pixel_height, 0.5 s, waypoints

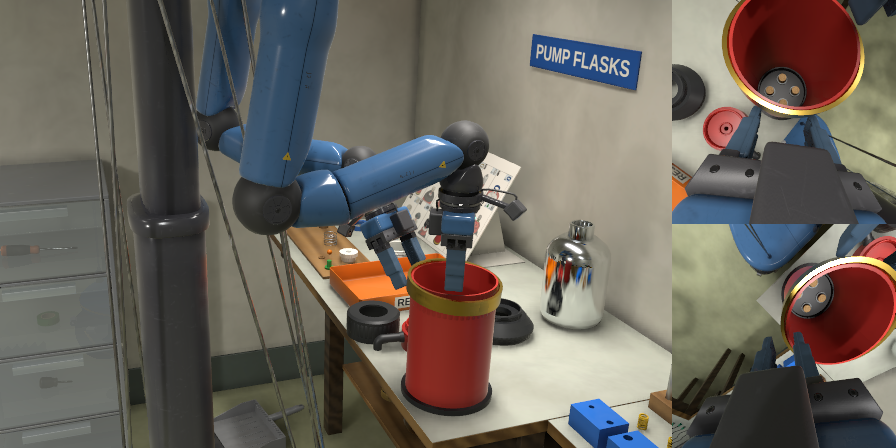R 201 484 1127, 0 100 1, 20 -1 98, 27. L 146 539 1266, 43 82 -38, -66 0 -75, 59. Base. Camera 735, 1 33 94, 100 -2 0

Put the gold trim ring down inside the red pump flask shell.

R488289246526566512518 L410275196500500500499 B500500500
